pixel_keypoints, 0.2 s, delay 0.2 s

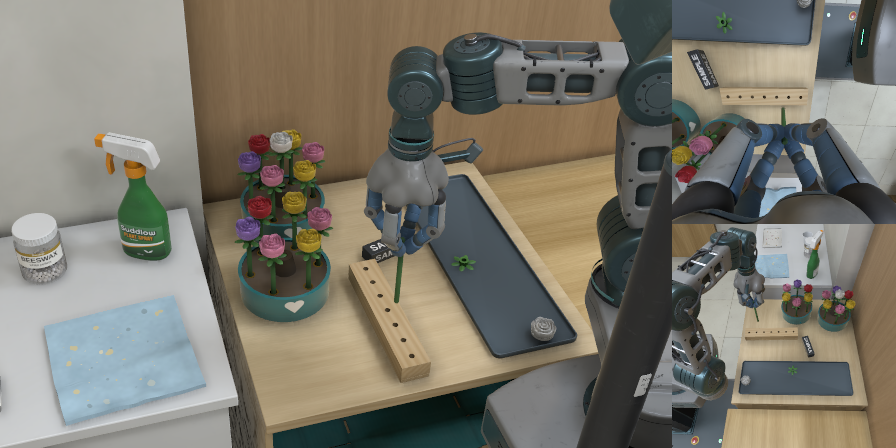R 96 24 1286, -2 78 63, -44 56 -70, 3, tips 0 -11 157, 11 0 157, 0 12 158, -11 0 157. Base. Camera 1059, 2 -78 -63

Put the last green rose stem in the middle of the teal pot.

R538343506538442504532453507t500505497i491500495m499490495r507500496 B500500500
